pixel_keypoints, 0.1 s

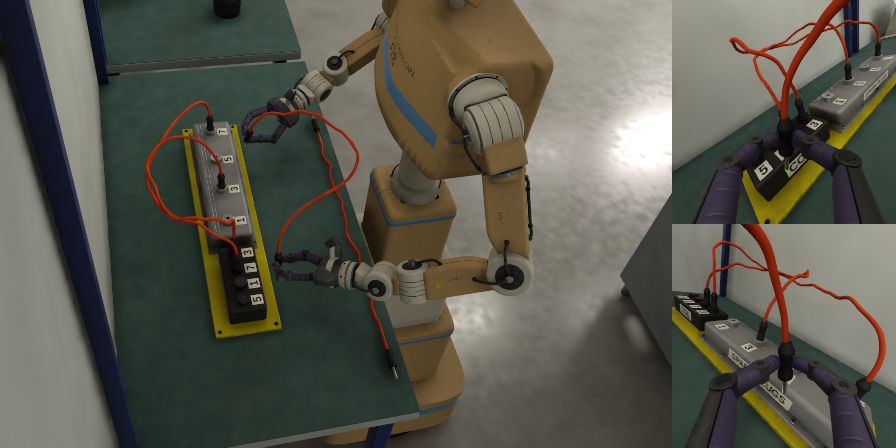R -218 -226 1963, -71 59 -38, -69 -71 17, 11, tips 0 -12 144, 0 16 146. L -123 86 1702, -93 -15 32, 35 -47 81, 10, tips 0 16 145, 0 -11 145. Base. Camera 1501, 9 -64 -76

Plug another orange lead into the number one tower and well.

R445351481416395477410388476t500528483i500455467 L484573498436553493432561498t500468481i500542471 B500500500
